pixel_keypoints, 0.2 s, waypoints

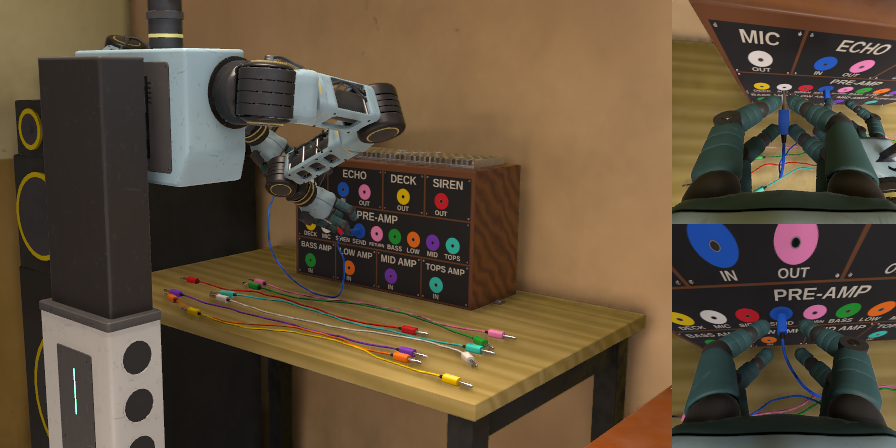R 14 -4 1975, 58 44 69, 72 13 -69, 28, tips 18 -22 131, 19 22 131, -19 20 132, -19 -20 131. L -102 -109 2016, 53 65 55, 73 -1 -69, 6, tips 19 11 131, 19 -11 131, -19 -12 131, -19 12 131. Base. Camera 511, 0 -98 -18

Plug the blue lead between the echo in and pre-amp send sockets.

R474471473510510461519515459t500501500i500499500m500500499r500500500 L439383485470438487465438485t500500500i500500500m500525487r500475487 B500500500
